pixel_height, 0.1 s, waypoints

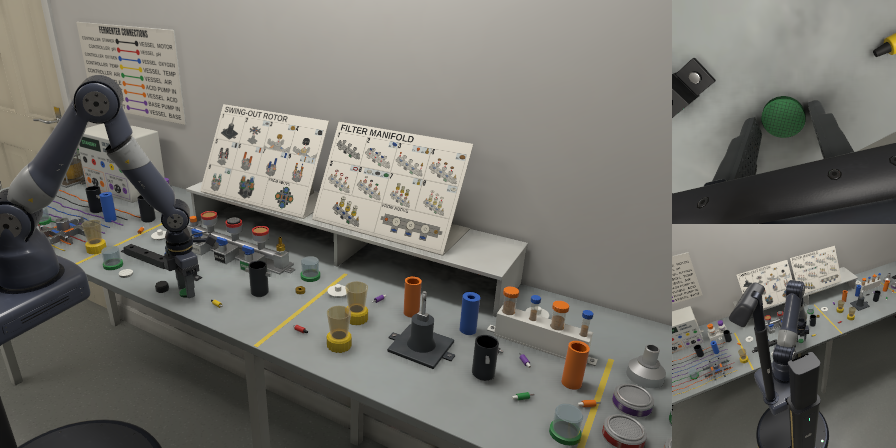R -422 836 1353, 0 100 0, 61 0 -79, 48. Base. Camera 853, 0 43 90, 100 1 0

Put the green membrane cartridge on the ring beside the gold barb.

R185288017499498499482 B500500500
